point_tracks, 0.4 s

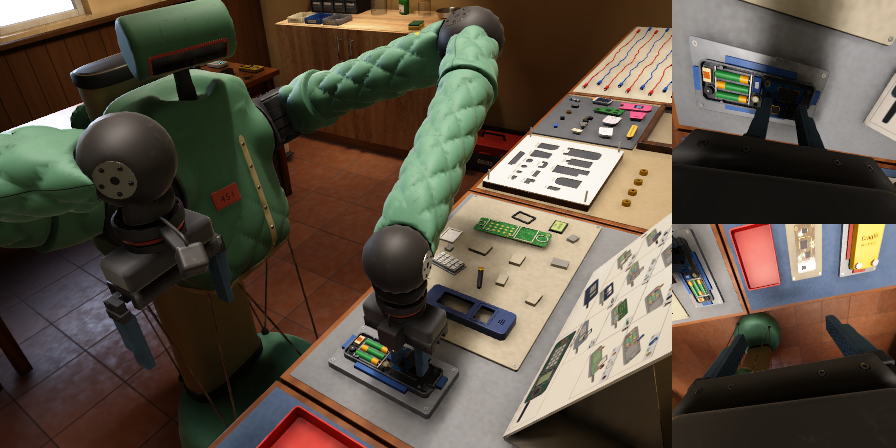R -172 113 594, 10 83 55, -57 50 -65, 110. L 112 208 784, 16 78 60, 78 27 -56, 33. Camera 659, -11 -83 -54
0: (155.1, 236.1, 0.528)
1: (225.9, 288.3, 0.636)
2: (139.8, 359.2, 0.551)
10: (401.7, 305.4, 0.712)
11: (423.8, 367.0, 0.769)
12: (393.7, 352.6, 0.799)

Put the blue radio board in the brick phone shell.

0: (155.4, 236.6, 0.528)
1: (226.1, 288.6, 0.636)
2: (140.2, 359.7, 0.551)
10: (402.5, 313.1, 0.722)
11: (423.5, 373.1, 0.780)
12: (395.3, 359.3, 0.808)
